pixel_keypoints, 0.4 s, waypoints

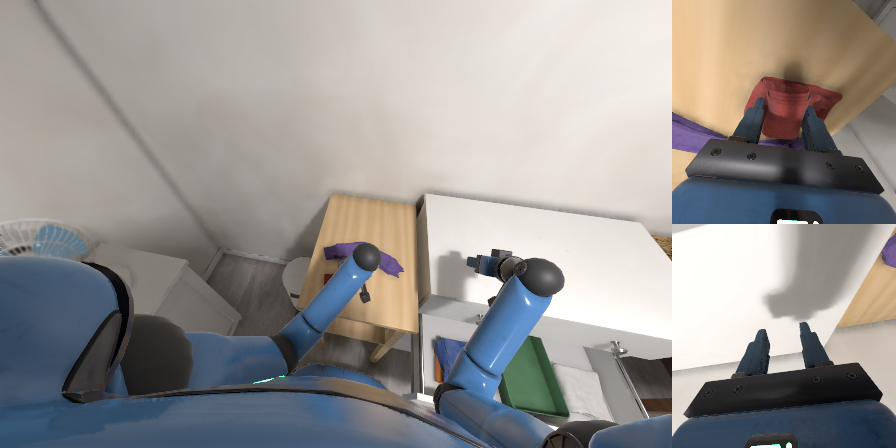R 430 117 669, 12 5 99, -98 -16 13, 44. L 39 189 781, -19 46 87, -98 -6 -18, 52. Base. Head 11 52. Camera 1054, 0 -62 -78

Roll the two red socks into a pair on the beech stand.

R667566501 L517565503501579504516579500 B500500500
